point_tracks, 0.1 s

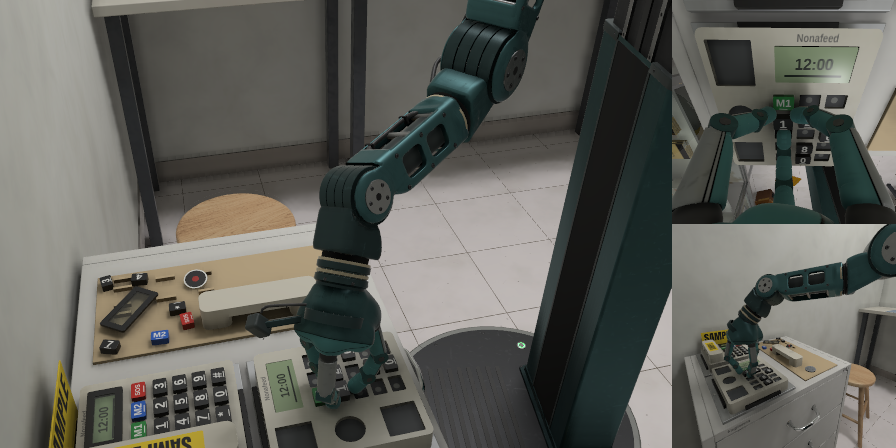R 2 197 826, 0 82 57, 28 -55 79, 22, tips 0 -20 152, 15 9 152, -18 10 153. Base. Camera 696, 0 -81 -58
0: (337.5, 311.0, 0.757)
1: (332.2, 397.1, 0.810)
2: (341.5, 371.9, 0.842)
3: (0.000, -0.020, 0.152)
4: (0.015, 0.009, 0.152)
5: (-0.018, 0.010, 0.153)
base: (0.000, 0.000, 0.000)

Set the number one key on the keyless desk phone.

0: (337.5, 310.9, 0.758)
1: (331.7, 398.5, 0.808)
2: (342.1, 370.2, 0.845)
3: (0.000, -0.022, 0.152)
4: (0.018, 0.010, 0.152)
5: (-0.019, 0.011, 0.152)
